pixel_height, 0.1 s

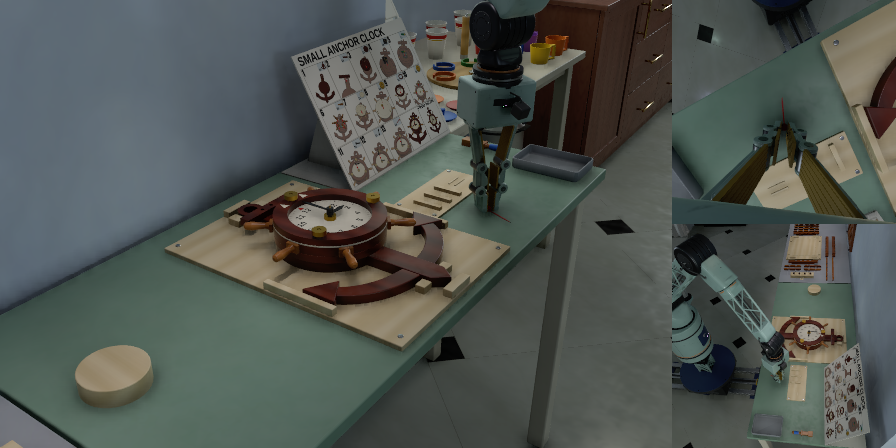R 286 643 1332, 0 100 0, -95 0 -31, 11. Base. Camera 657, -1 46 89, 100 1 0

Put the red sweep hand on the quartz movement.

R485188035500501500489
